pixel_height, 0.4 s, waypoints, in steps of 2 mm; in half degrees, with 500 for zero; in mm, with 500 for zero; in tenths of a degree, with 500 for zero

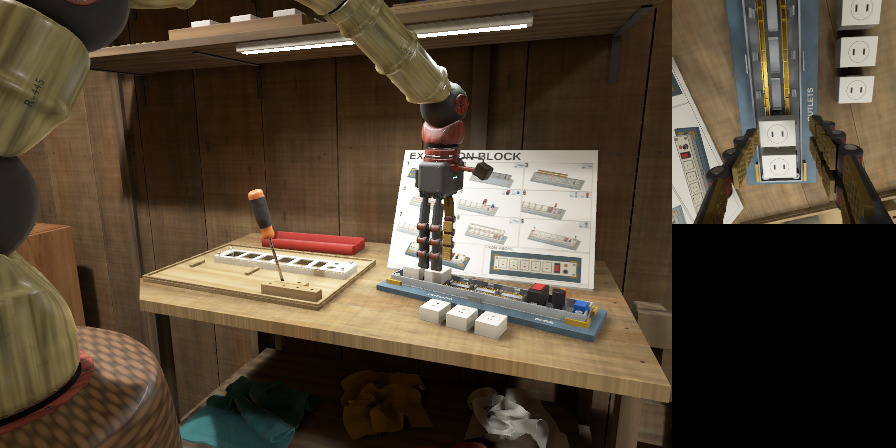R 192 247 840, 0 100 1, -62 1 -78, 60. Base. Camera 1130, 0 21 98, 100 2 0

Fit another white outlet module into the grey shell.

R436266440500500500500 B500500500
